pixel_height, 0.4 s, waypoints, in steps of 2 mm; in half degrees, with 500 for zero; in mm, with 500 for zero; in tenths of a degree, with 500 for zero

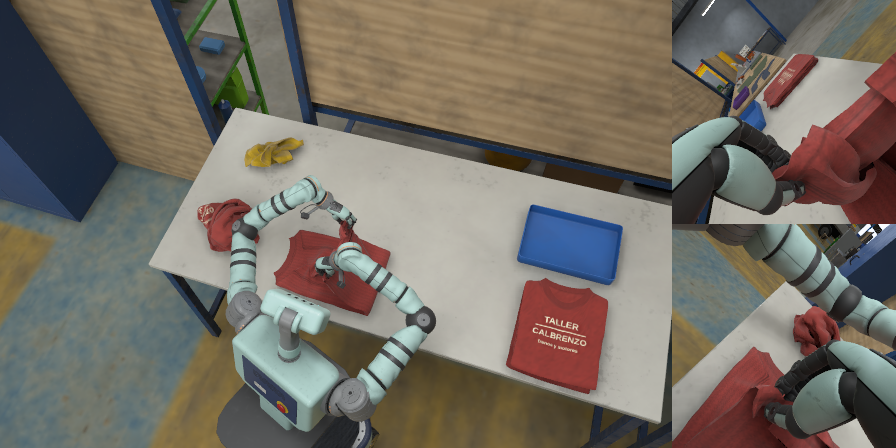R -204 1836 886, 1 100 0, -91 1 42, 1, tips 13 34 103, 17 47 105, 3 49 104. L -135 1833 1073, 17 98 -6, -92 18 34, 4, tips 14 -32 104, 18 -49 105, 3 -49 105. Base. Camera 2877, -8 86 51, 100 9 0

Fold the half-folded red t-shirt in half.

R326274521501500501499t501508497i500494498m500498499 L346224522500500500496t500489496i500507497m500503499 B478564499
